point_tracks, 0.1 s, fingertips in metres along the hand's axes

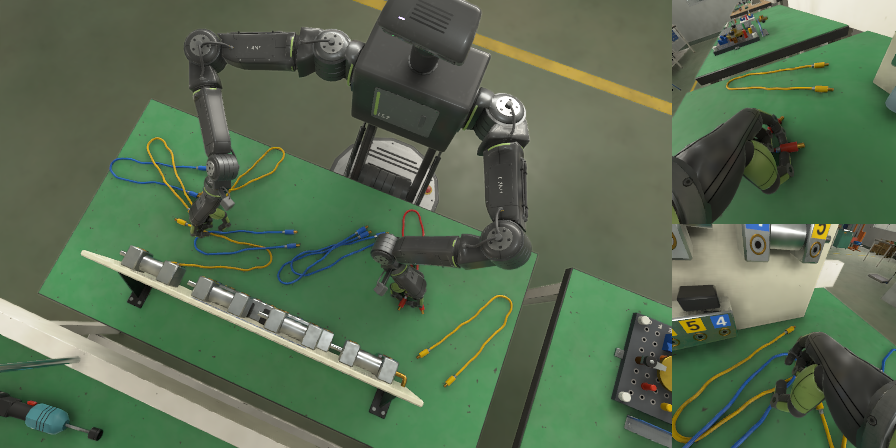R -341 25 1228, 18 60 78, -92 39 -9, 14, tips 17 27 106, 17 68 107, 6 43 74, -10 41 66, -21 39 59. L 195 221 1243, -13 57 81, -94 -33 8, 1, tips 17 -34 106, 21 -56 108, 7 -44 64, -10 -41 57, -21 -40 52. Base. Camera 2110, 0 -24 -97
0: (196.3, 205.3, 1.135)
1: (220.2, 229.5, 1.230)
2: (209.0, 234.2, 1.227)
3 thumb: (0.017, 0.027, 0.106)
4 index: (0.017, 0.068, 0.107)
5 middle: (0.006, 0.043, 0.074)
6 ring: (-0.010, 0.041, 0.066)
7 little: (-0.021, 0.039, 0.059)
10: (414.6, 280.8, 1.146)
11: (399.3, 298.8, 1.244)
12: (406.3, 301.3, 1.242)
13 thumb: (0.017, -0.034, 0.106)
14 index: (0.021, -0.056, 0.108)
15 middle: (0.007, -0.044, 0.064)
16 ring: (-0.010, -0.041, 0.057)
17 little: (-0.021, -0.040, 0.052)
base: (0.000, 0.000, 0.000)

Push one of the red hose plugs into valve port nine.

0: (196.3, 205.2, 1.134)
1: (220.2, 229.5, 1.230)
2: (209.1, 234.2, 1.227)
4 index: (0.017, 0.069, 0.107)
10: (416.9, 283.6, 1.120)
11: (398.1, 300.1, 1.219)
12: (404.9, 302.7, 1.219)
13 thumb: (0.019, -0.046, 0.100)
14 index: (0.021, -0.045, 0.101)
15 middle: (0.007, -0.044, 0.063)
16 ring: (-0.010, -0.042, 0.057)
